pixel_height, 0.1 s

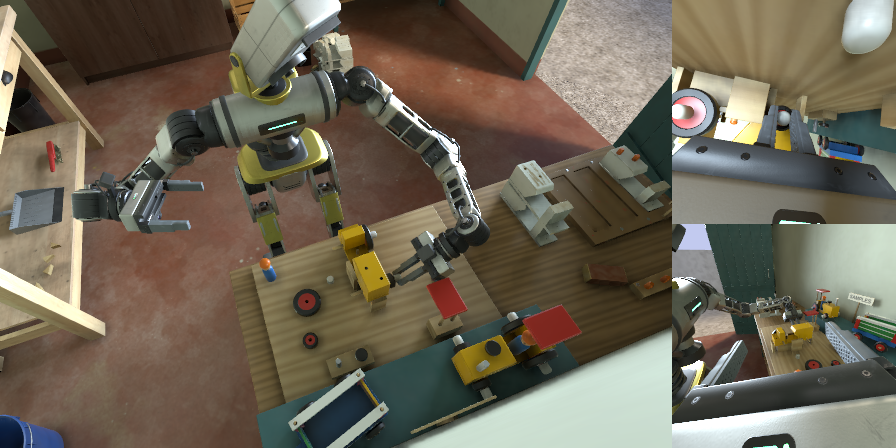R -335 610 445, 100 7 2, 4 -21 -98, 110. L 124 847 377, -77 56 -30, 36 0 -93, 18. Base. Camera 918, -4 84 54, 100 5 0

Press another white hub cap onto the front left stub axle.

L398276071500500500491 B500500500
